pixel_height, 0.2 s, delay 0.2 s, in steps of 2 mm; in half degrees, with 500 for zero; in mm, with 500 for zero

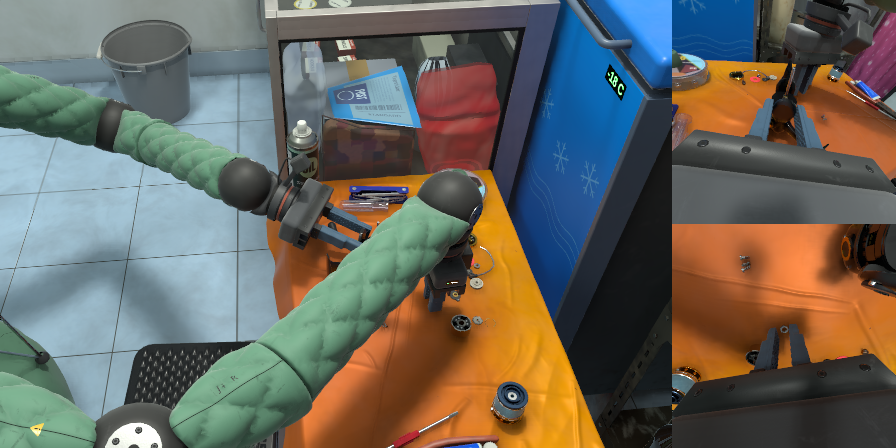R 153 814 628, 0 100 0, -18 0 98, 16. L 38 767 715, 91 25 -34, -35 0 -94, 30. Camera 1336, 0 72 70, 100 0 0

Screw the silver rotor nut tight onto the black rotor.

R431300257 L359237284500500500490
